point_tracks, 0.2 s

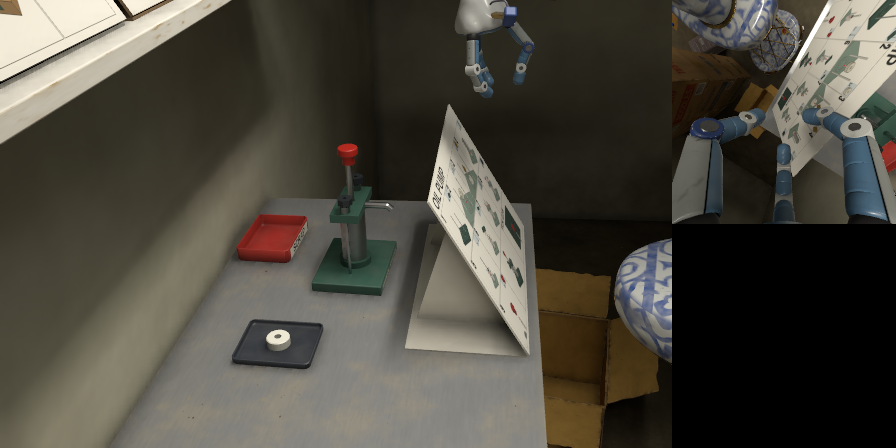R 267 -236 1186, 30 87 40, -93 18 33, 49, tips 0 -33 146, 28 16 146, -28 16 146. Base. Camera 721, -8 -88 -47
0: (480.1, 9.1, 1.139)
1: (517.5, 75.4, 1.175)
2: (475.6, 85.5, 1.198)
3: (0.000, -0.033, 0.146)
4: (0.028, 0.016, 0.146)
5: (-0.028, 0.016, 0.146)
base: (0.000, 0.000, 0.000)

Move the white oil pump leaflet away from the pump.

0: (478.8, 9.8, 1.138)
1: (516.6, 75.9, 1.175)
2: (474.4, 86.2, 1.198)
4: (0.029, 0.016, 0.147)
5: (-0.029, 0.017, 0.147)
base: (0.026, 0.022, 0.000)
